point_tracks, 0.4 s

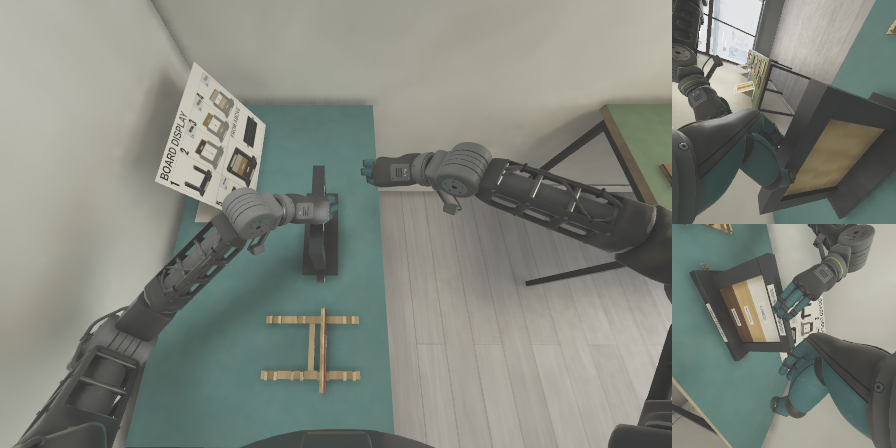R 117 -132 629, -2 -34 94, -99 13 3, 35, tips 15 22 124, 21 72 126, 4 72 125, -13 72 122. L -50 -41 649, 3 -23 97, -100 -8 2, 27, tips 15 -28 124, 21 -70 125, 4 -69 125, -13 -64 121. Base. Camera 789, 0 -37 -93
0: (393.0, 178.7, 0.516)
1: (392.7, 169.1, 0.628)
2: (370.9, 171.9, 0.629)
3: (0.015, 0.022, 0.124)
4: (0.021, 0.072, 0.126)
5: (0.004, 0.072, 0.125)
6: (-0.013, 0.072, 0.122)
10: (309.5, 216.5, 0.532)
11: (306.7, 206.4, 0.649)
12: (324.7, 207.8, 0.648)
13: (0.015, -0.028, 0.124)
14: (0.021, -0.070, 0.125)
15: (0.004, -0.069, 0.125)
16: (-0.013, -0.064, 0.121)
base: (0.000, 0.000, 0.000)

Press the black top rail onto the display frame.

0: (393.0, 178.8, 0.516)
1: (392.8, 169.2, 0.628)
2: (370.8, 172.1, 0.629)
5: (0.004, 0.073, 0.125)
6: (-0.013, 0.071, 0.121)
10: (309.8, 217.6, 0.538)
11: (310.1, 207.7, 0.655)
12: (321.6, 208.5, 0.654)
13: (0.019, -0.070, 0.103)
14: (0.020, -0.044, 0.116)
15: (0.004, -0.054, 0.120)
16: (-0.012, -0.058, 0.119)
